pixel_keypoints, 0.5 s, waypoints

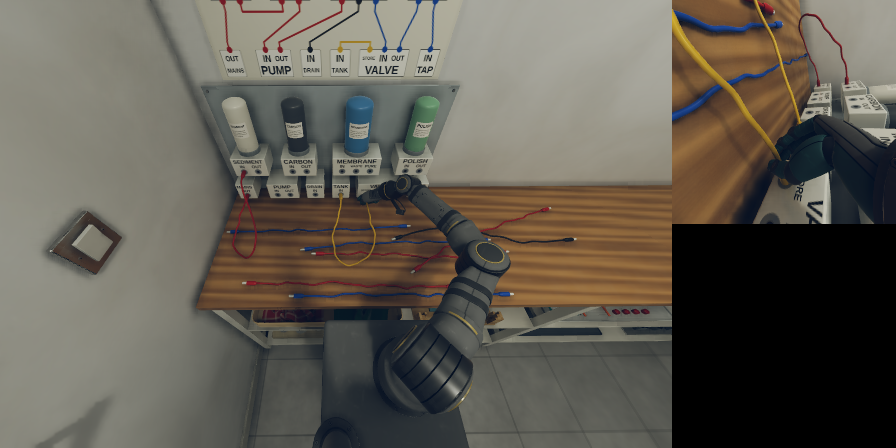R 125 -89 902, -1 10 99, -100 1 -1, 7, tips 15 30 104, 20 49 105, 6 51 105. Base. Head 0 52. Camera 1535, 0 -61 -79

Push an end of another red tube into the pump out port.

R539454444539465452527465452t498490501i499510500m500508500 B500500500
